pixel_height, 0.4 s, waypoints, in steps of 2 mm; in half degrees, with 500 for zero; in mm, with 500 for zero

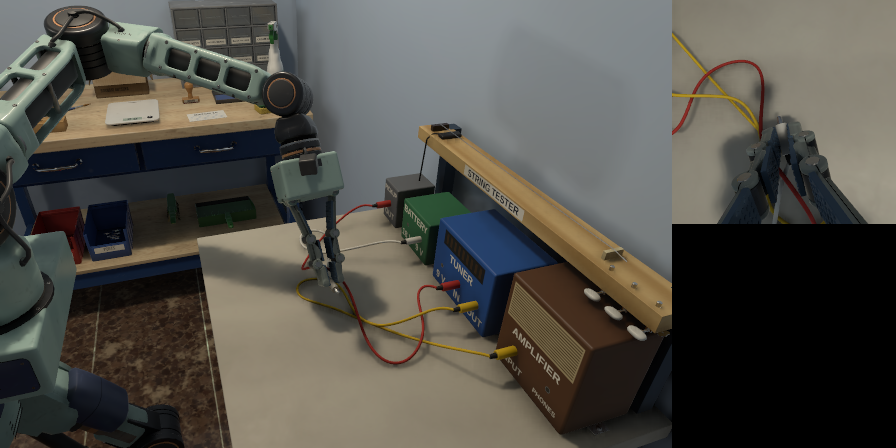R -7 484 633, 23 85 -47, -90 1 -43, 11. Camera 1390, 0 53 85, 100 -1 0

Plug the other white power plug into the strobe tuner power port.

R352265453501449500489
